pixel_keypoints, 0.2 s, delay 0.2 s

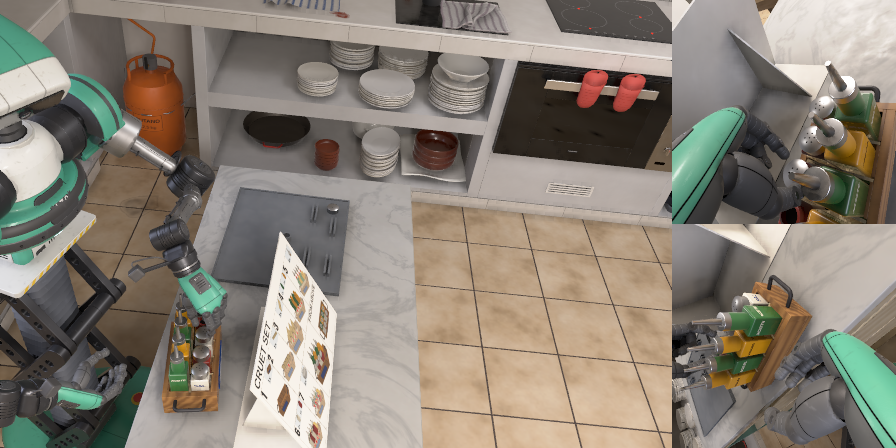R -454 280 1285, 30 -55 78, 56 76 33, 30, tips 15 24 125, 21 70 125, 4 69 125, -12 70 122, -28 72 109. L -290 224 1379, -9 75 66, -77 -48 43, 17, tips 15 -24 125, 15 -69 125, 7 -44 74, -10 -40 66, -22 -39 59. Base. Camera 1232, 9 -75 -66

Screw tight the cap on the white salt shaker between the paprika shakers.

R240773500267690499286718501t500500500m500500500r500500500l500499500 L364596501362646499371657502t500496500i500503500m500500500r500500500l500500500 B500500500
